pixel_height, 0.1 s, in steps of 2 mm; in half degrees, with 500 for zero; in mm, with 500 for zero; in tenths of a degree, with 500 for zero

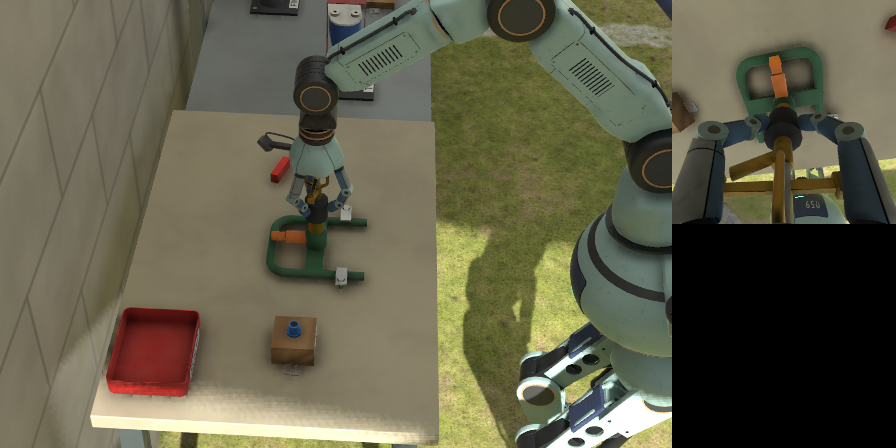R -16 1300 1456, 0 100 0, 69 0 72, 35, tips 0 -26 145, 21 12 145, -23 13 145. Base. Camera 2265, 1 68 73, 100 -1 0

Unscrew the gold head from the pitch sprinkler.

R315201483500465500485t500520491i474485484m526486485 B500500500
